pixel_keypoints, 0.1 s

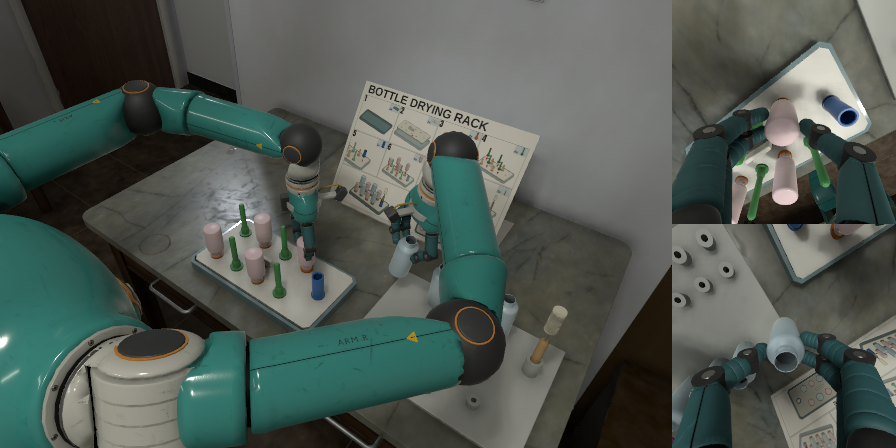R 138 43 889, -16 62 77, -42 -75 52, 32, tips 0 -25 145, 12 25 146, -12 24 146. L -61 42 944, -1 74 67, 23 65 -72, 32, tips 0 25 145, 12 -24 147, -12 -24 147. Base. Camera 1508, 1 -75 -66

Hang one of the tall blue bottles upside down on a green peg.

R594479473570539494560513477t500514495i500489497m500489497 L466436473472527467466493482t500512500i500489500m500488500 B500500500
